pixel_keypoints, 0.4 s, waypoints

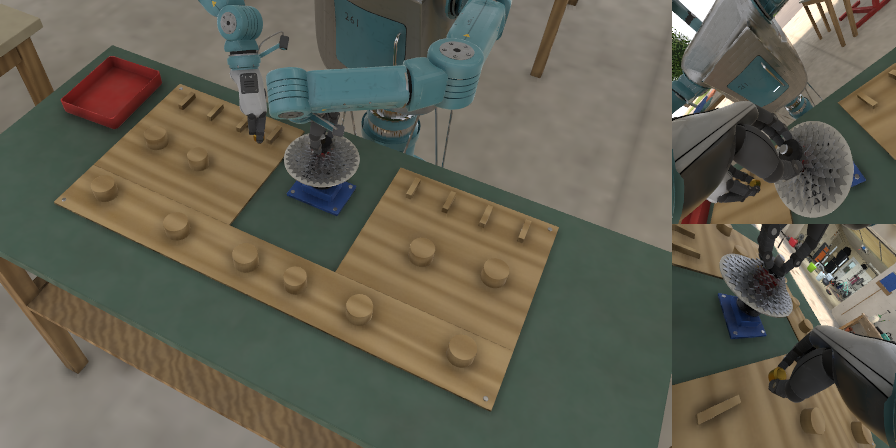R -162 -192 1274, -2 62 79, 13 78 -61, 8, tips 15 31 124, 15 63 125, 7 45 63. L -26 -161 1157, -1 60 80, -34 75 -57, 34, tips 15 -23 124, 24 -71 125, 6 -72 125. Base. Camera 960, 2 -62 -79

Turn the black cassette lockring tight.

R418295500422358498423368502t502517494i503483494m500500500 L485300501481390498489357502t500503500i500497500m500497500 B500500500
